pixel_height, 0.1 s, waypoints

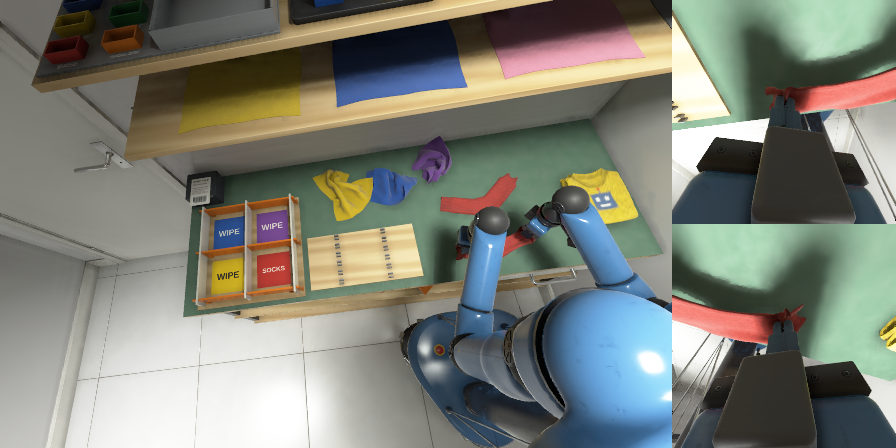R 497 960 341, 0 100 0, 78 0 63, 2. L 304 959 294, 0 100 0, 97 0 -24, 3. Base. Camera 1044, -10 92 38, 99 11 0

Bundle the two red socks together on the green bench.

R526228083500500500499 L465244085501500500498 B500500500
